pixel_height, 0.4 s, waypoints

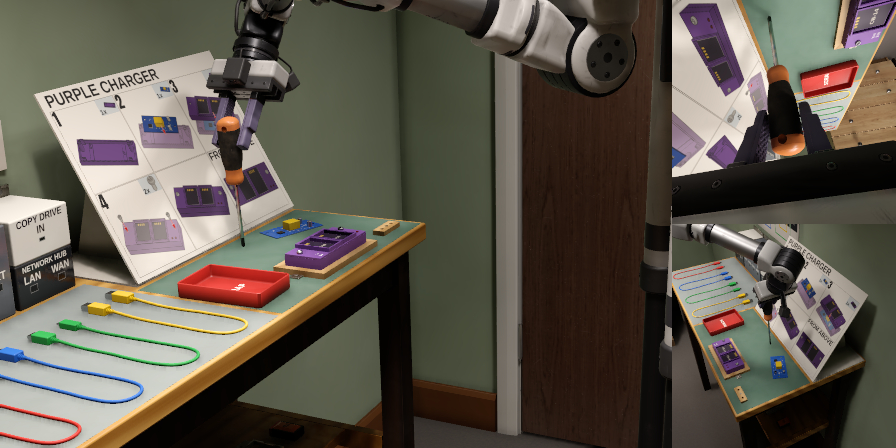R -171 348 1623, -27 82 -50, 88 0 -47, 34. Camera 518, -1 29 96, 100 5 0

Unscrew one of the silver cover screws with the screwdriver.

R233140166534500482497
